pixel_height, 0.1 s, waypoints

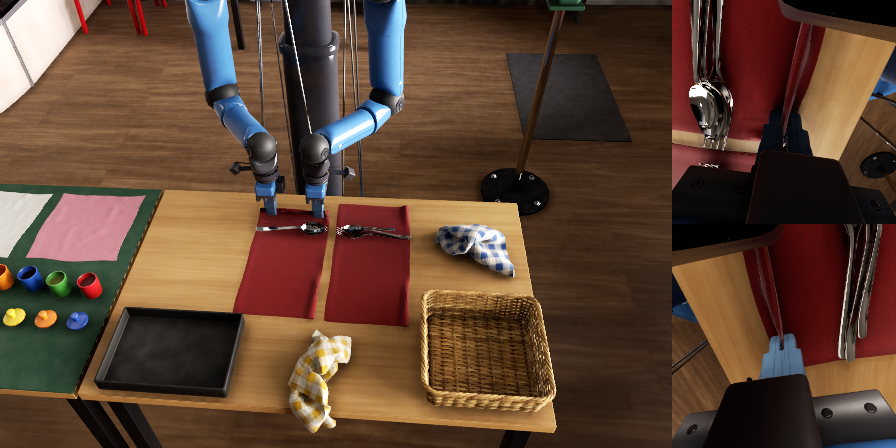R -219 1142 1174, 0 100 0, -10 0 -99, 3. L -86 1142 1161, -1 100 0, 10 0 99, 8. Base. Camera 1156, -2 72 70, 100 3 0

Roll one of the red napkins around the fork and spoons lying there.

R270207019500499500499 L318210019500500500501 B500500500
